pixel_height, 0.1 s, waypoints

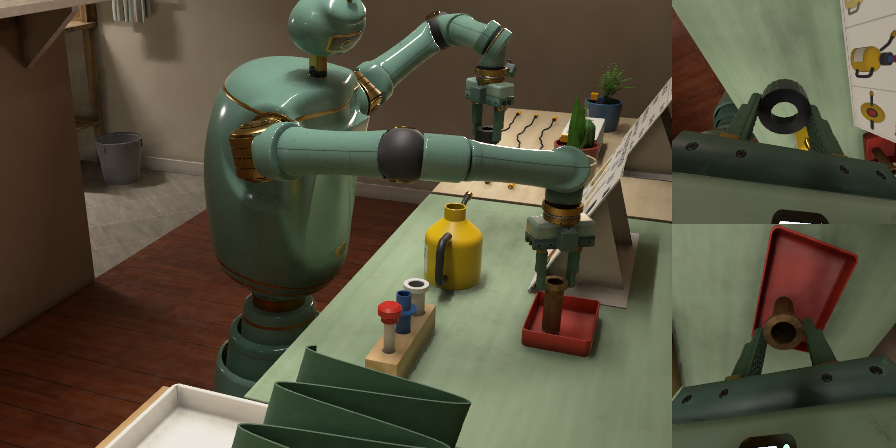R 394 634 1337, 1 100 1, 99 -1 12, 45. L 345 489 1827, 0 100 2, 56 1 -83, 54. Base. Camera 743, 0 36 93, 100 1 0

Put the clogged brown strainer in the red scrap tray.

R554280108500500500519 L486132254500500500489 B500500500
